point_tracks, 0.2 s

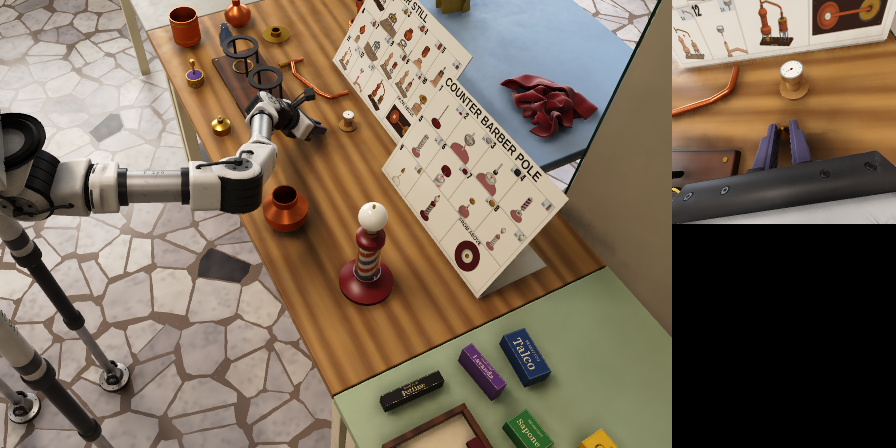R -45 -255 1642, 57 6 82, 60 65 -47, 16. Base. Camera 1180, 2 -60 -80
0: (289.4, 117.2, 1.544)
1: (314.1, 122.5, 1.650)
2: (322.0, 130.4, 1.633)
base: (0.000, 0.000, 0.000)

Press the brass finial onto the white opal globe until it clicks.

0: (289.2, 115.4, 1.537)
1: (315.8, 122.6, 1.640)
2: (320.2, 127.0, 1.631)
